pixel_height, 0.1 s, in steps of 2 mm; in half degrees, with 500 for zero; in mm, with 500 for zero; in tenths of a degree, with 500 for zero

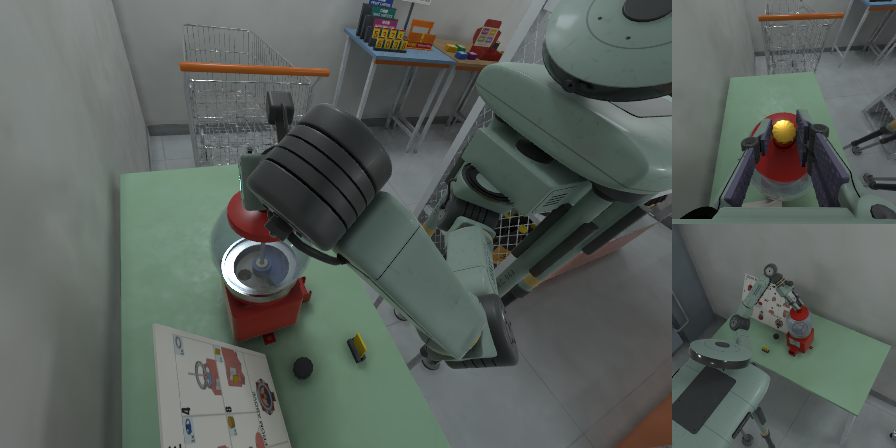R -38 281 329, -22 65 72, 95 -1 30, 30. Base. Camera 1462, 15 72 68, 98 -21 0

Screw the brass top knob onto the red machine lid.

R267181590500500500514 B500500500
